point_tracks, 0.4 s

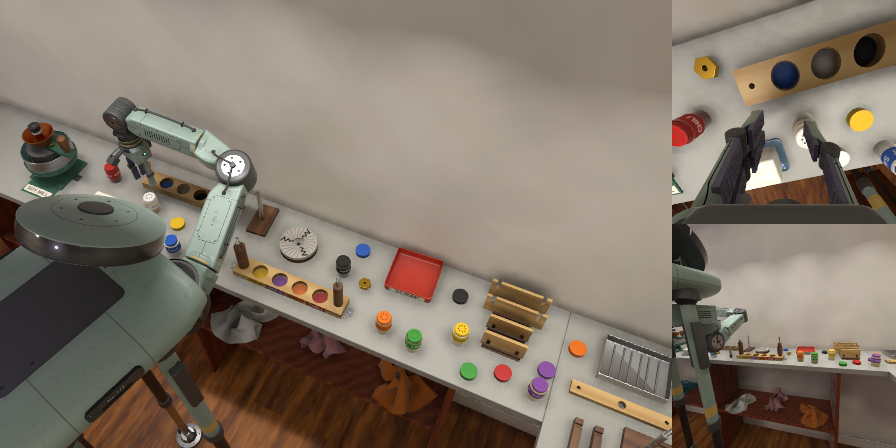R -569 -143 1753, 1 61 80, 76 51 -40, 46. Base. Camera 1405, -1 -60 -80
0: (133.1, 146.8, 1.657)
1: (137.7, 170.0, 1.766)
2: (151.7, 180.6, 1.740)
base: (0.000, 0.000, 0.000)

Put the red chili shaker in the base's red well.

0: (133.1, 146.8, 1.658)
1: (137.6, 170.0, 1.767)
2: (151.7, 180.6, 1.740)
base: (0.002, 0.036, 0.000)
